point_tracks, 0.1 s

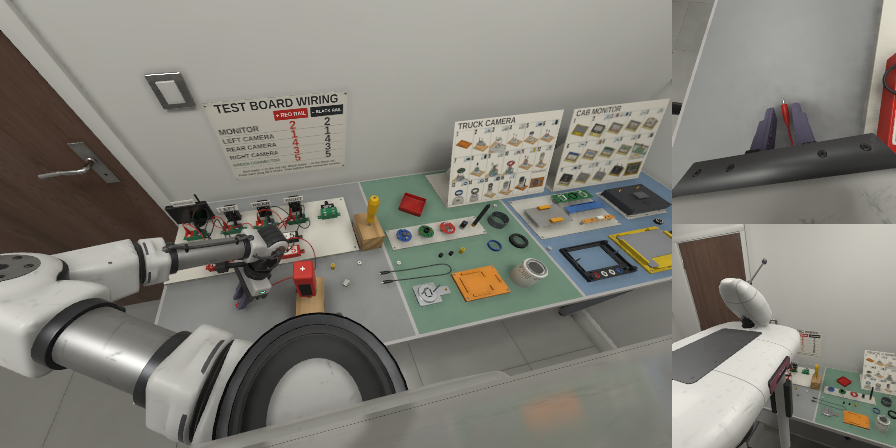R -266 212 639, -50 76 41, -57 -65 51, 22. Base. Head -11 52. Camera 659, 0 -61 -79
0: (254.7, 270.2, 0.589)
1: (242.0, 305.8, 0.628)
2: (236.5, 293.3, 0.649)
base: (0.000, 0.000, 0.000)
head: (-0.199, 0.912)

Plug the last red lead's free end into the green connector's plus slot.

0: (255.1, 272.1, 0.595)
1: (242.4, 307.2, 0.634)
2: (237.1, 294.7, 0.655)
head: (-0.198, 0.911)
